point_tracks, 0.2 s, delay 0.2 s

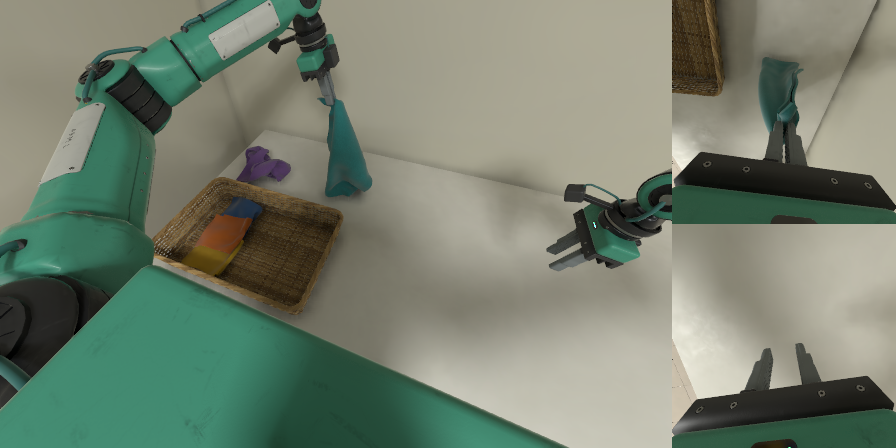R 470 71 517, -13 56 82, 37 -74 57, 32. L -14 -326 630, 28 56 78, 36 -81 46, 5. Base. Head 22 52. Camera 623, 0 -61 -79
0: (616.3, 224.9, 0.419)
1: (557.7, 266.5, 0.502)
2: (554.0, 246.5, 0.531)
10: (313.4, 45.1, 0.537)
11: (331.3, 94.7, 0.636)
12: (327.8, 100.2, 0.625)
base: (0.000, 0.000, 0.000)
head: (0.385, 0.906)

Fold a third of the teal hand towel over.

0: (616.3, 224.8, 0.418)
1: (557.6, 266.5, 0.502)
2: (554.0, 246.4, 0.531)
10: (325.0, 21.6, 0.490)
11: (347.0, 78.2, 0.583)
12: (344.2, 82.9, 0.574)
